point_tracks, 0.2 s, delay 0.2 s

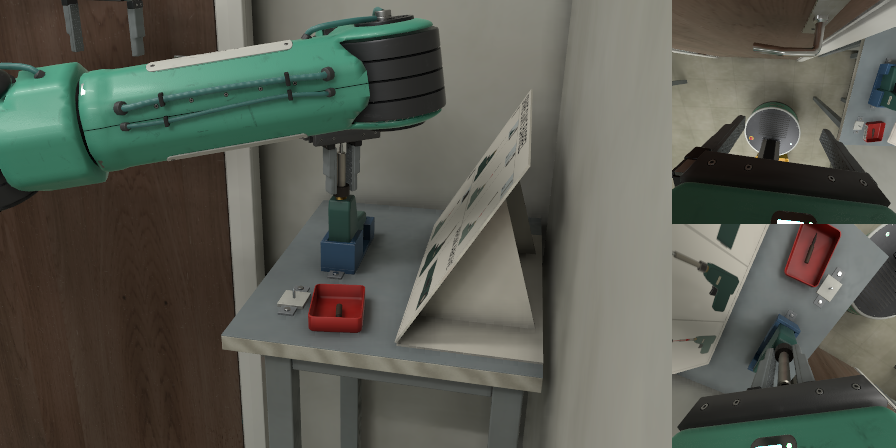R 9 -63 1151, 0 92 38, -89 17 -42, 25. L -372 -289 1190, 0 92 38, 92 14 -35, 110. Base. Camera 529, -1 -92 -38
0: (340.8, 107.5, 1.105)
1: (353.1, 180.7, 1.160)
2: (327.6, 185.0, 1.141)
10: (96.3, -33.3, 1.144)
11: (139.2, 47.3, 1.167)
12: (73.9, 42.8, 1.213)
base: (0.000, 0.000, 0.000)

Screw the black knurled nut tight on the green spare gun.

0: (340.4, 107.8, 1.105)
1: (351.0, 184.5, 1.145)
2: (329.9, 181.8, 1.157)
10: (96.5, -33.2, 1.144)
11: (139.3, 47.3, 1.167)
12: (74.0, 42.8, 1.213)
